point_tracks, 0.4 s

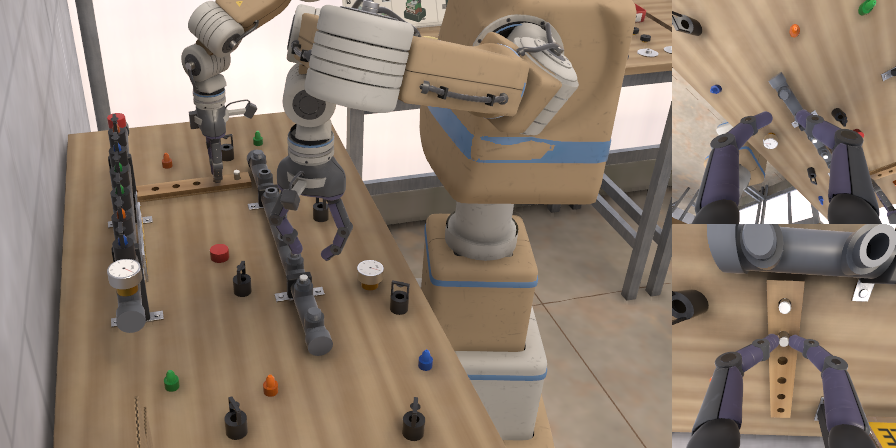R -235 -101 1587, -1 83 56, 26 54 -80, 10, tips 0 -14 147, 0 13 147. L -34 33 1131, -1 83 56, -96 -17 23, 27, tips 0 22 146, 0 -21 147. Base. Camera 840, 1 -83 -56
0: (210.3, 116.0, 1.520)
1: (214.1, 167.5, 1.599)
2: (216.2, 175.0, 1.575)
3: (0.000, -0.014, 0.147)
4: (0.000, 0.013, 0.147)
10: (310.2, 172.4, 1.063)
11: (294.8, 243.8, 1.136)
12: (327.0, 249.6, 1.125)
13: (0.000, 0.022, 0.146)
14: (0.000, -0.021, 0.147)
base: (0.000, 0.000, 0.000)

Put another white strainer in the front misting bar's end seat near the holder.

0: (211.9, 96.6, 1.495)
1: (215.8, 151.2, 1.570)
2: (217.9, 156.0, 1.555)
3: (0.000, -0.003, 0.141)
4: (0.000, -0.004, 0.139)
10: (310.1, 172.4, 1.063)
11: (294.8, 243.9, 1.136)
12: (327.0, 249.7, 1.125)
